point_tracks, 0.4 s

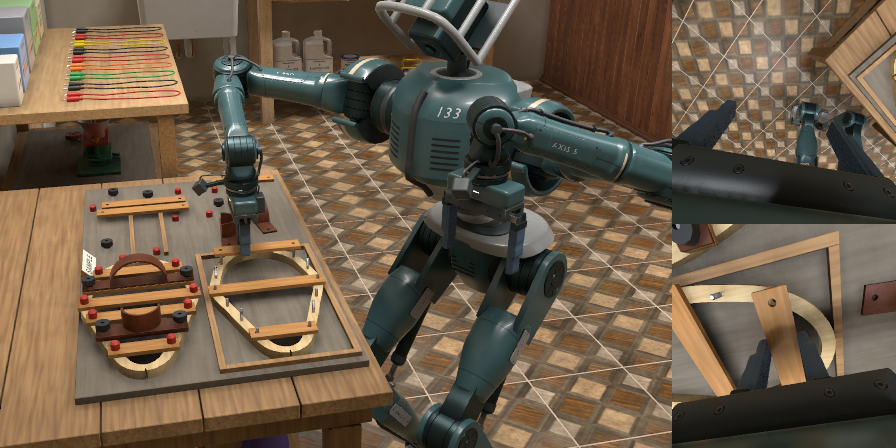R -192 46 1821, 0 91 40, -24 -39 89, 33. L 220 43 1333, -1 91 41, -69 -30 66, 110. Base. Camera 855, 0 -91 -41
0: (240.7, 191.5, 1.772)
1: (244.7, 250.2, 1.798)
2: (241.1, 239.7, 1.844)
10: (484.9, 177.8, 1.284)
11: (445.8, 237.9, 1.376)
12: (513.9, 265.2, 1.290)
base: (0.000, 0.000, 0.000)

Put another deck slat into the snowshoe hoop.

0: (241.0, 195.7, 1.777)
1: (244.0, 250.9, 1.817)
2: (242.6, 246.9, 1.835)
10: (485.0, 177.7, 1.284)
11: (445.8, 237.9, 1.376)
12: (513.9, 265.2, 1.290)
